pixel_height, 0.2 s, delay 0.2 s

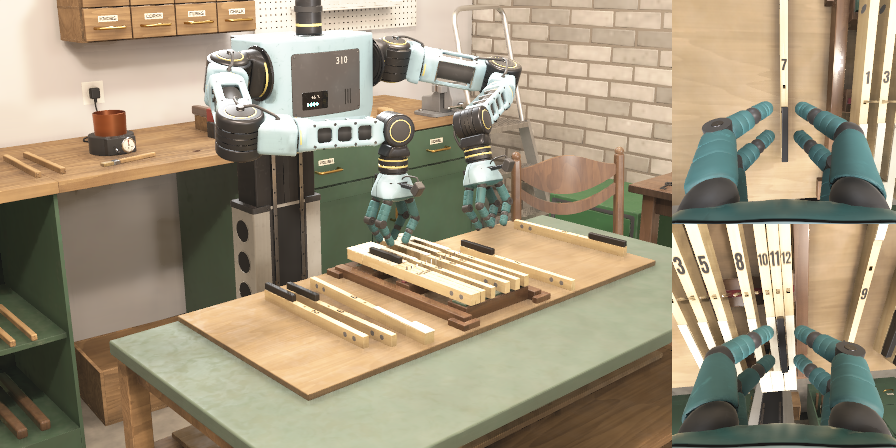R 104 533 1682, -2 100 -4, -82 -4 -57, 20, tips 19 -18 131, 19 19 131, -19 19 131, -19 -18 131. L 328 546 1820, 16 94 -30, -79 -6 -62, 22, tips 19 19 131, 19 -19 131, -19 -19 132, -19 19 131. Base. Camera 652, -1 29 96, 100 2 0

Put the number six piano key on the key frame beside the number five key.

R386236127495560492503t500499500i500500500m500500500r500499500 L489221106500500500501t500500501i500500500m500500500r500500500 B500500500
